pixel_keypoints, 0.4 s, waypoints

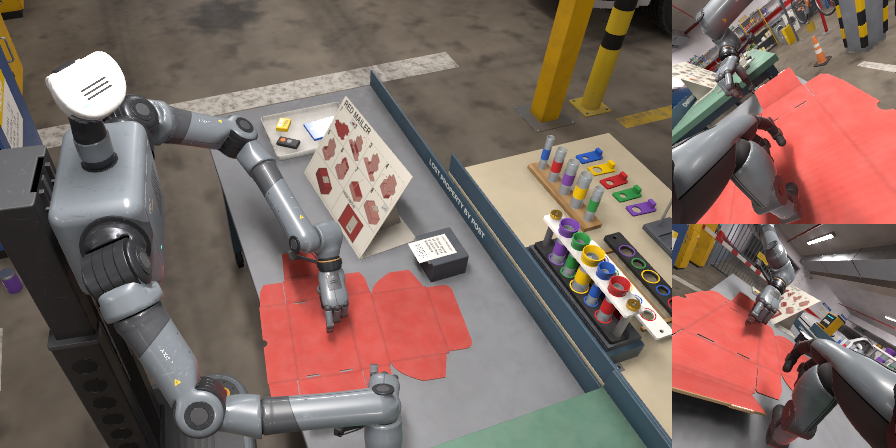R 95 394 1418, 4 42 91, 12 -90 41, 30, tips 17 14 108, 27 78 109, 6 44 75, -13 41 66. L -20 242 1611, -4 72 69, -30 -67 68, 35, tips 17 -13 113, 27 -85 115, 6 -44 75, -13 -40 67. Base. Camera 1353, 0 -70 -71

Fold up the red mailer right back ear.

R547732516545763515547731515t500500500i499499500m500500500r500500500 L502576510500619502508635504t500498495i500507494m500501500r500499499 B500500500
